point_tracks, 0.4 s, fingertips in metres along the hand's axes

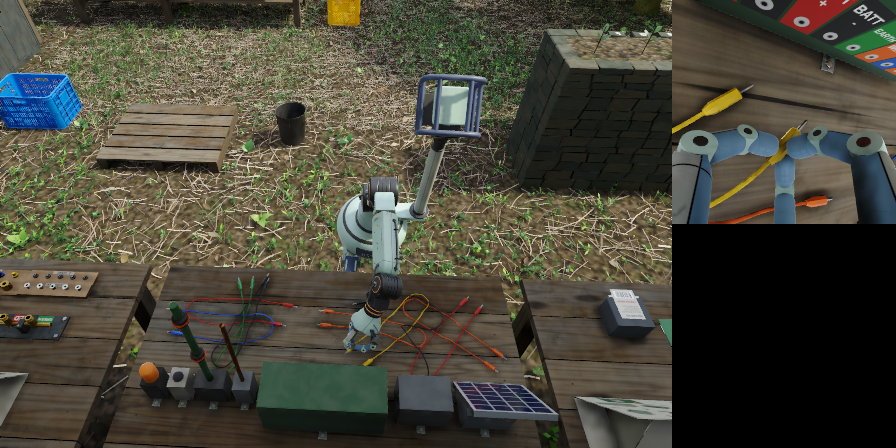R 52 394 1416, -39 83 40, -89 -45 7, 10, tips 0 -14 132, 10 6 131, -11 7 132. Base. Camera 1359, 0 -67 -74
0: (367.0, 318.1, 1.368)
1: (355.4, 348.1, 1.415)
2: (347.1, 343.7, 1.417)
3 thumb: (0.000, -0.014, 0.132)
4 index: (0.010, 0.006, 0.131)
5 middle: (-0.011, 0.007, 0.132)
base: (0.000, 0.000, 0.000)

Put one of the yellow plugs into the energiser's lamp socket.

0: (366.5, 316.9, 1.363)
1: (352.9, 346.1, 1.410)
2: (347.4, 343.0, 1.412)
3 thumb: (0.000, -0.008, 0.128)
4 index: (0.007, 0.004, 0.129)
5 middle: (-0.003, -0.001, 0.125)
